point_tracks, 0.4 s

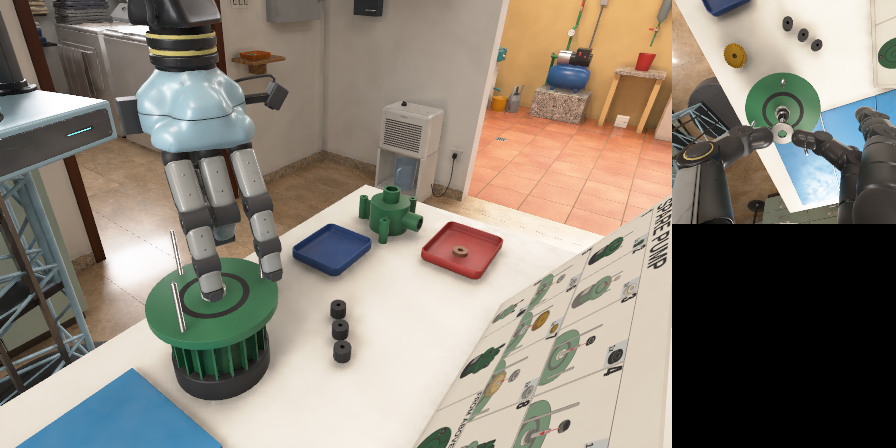R -143 4 476, -2 86 51, 53 45 -72, 22, tips 0 -25 158, 30 100 174, 0 19 160, -30 100 173. Base. Camera 467, 3 -86 -51
0: (194.0, 122.8, 0.414)
1: (204.3, 218.2, 0.491)
2: (215.5, 234.7, 0.461)
3: (0.000, -0.025, 0.158)
4: (0.030, 0.100, 0.174)
5: (0.000, 0.019, 0.160)
6: (-0.030, 0.100, 0.173)
base: (0.000, 0.000, 0.000)

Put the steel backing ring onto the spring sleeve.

0: (190.3, 139.1, 0.419)
1: (201.8, 234.1, 0.490)
2: (208.5, 245.2, 0.470)
3: (0.000, -0.022, 0.157)
5: (0.000, 0.015, 0.159)
